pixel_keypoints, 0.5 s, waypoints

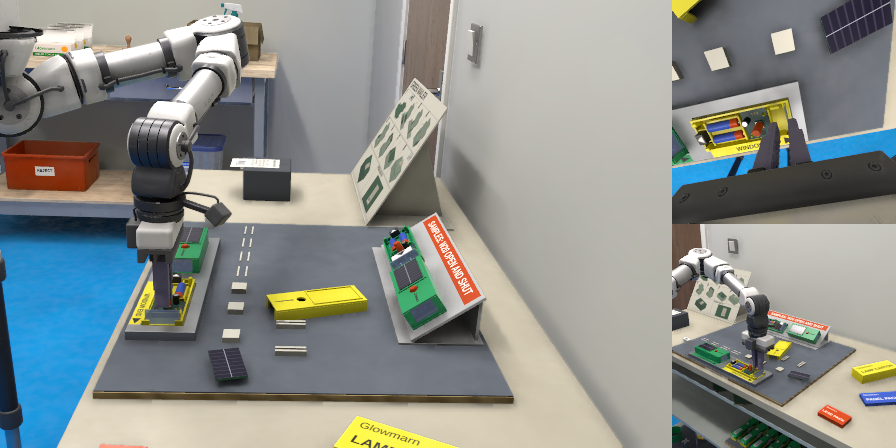R -247 102 1040, -5 94 34, 6 34 -94, 13. Base. Camera 1346, 5 -94 -33

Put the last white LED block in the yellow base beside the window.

R350416661356508667347531642 B500500500
